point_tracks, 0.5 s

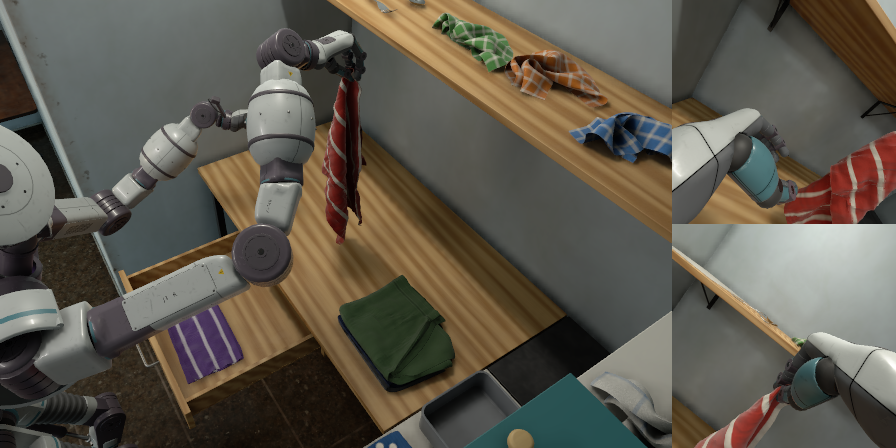R 40 -377 1385, 44 41 80, 65 -76 3, 0, tips 22 53 153, 33 65 156, 7 60 153. L -176 -272 1747, 72 66 -19, -64 54 -54, 43, tips 22 -26 153, 30 -89 155, 6 -89 154. Base. Camera 2212, 2 -70 -71
0: (329.6, 40.5, 1.288)
1: (348.4, 75.5, 1.384)
2: (353.6, 69.5, 1.385)
3: (0.022, 0.053, 0.153)
4: (0.033, 0.065, 0.156)
5: (0.007, 0.060, 0.153)
10: (253.2, 113.2, 1.770)
11: (272.6, 141.5, 1.730)
12: (286.3, 132.4, 1.764)
13: (0.022, -0.026, 0.153)
14: (0.030, -0.089, 0.155)
15: (0.006, -0.089, 0.154)
base: (0.000, 0.000, 0.000)

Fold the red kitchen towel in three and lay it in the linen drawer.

0: (325.6, 42.7, 1.283)
1: (344.1, 77.1, 1.381)
2: (347.8, 70.5, 1.384)
3: (0.025, 0.084, 0.139)
4: (0.028, 0.042, 0.145)
5: (0.007, 0.052, 0.149)
13: (0.022, -0.025, 0.153)
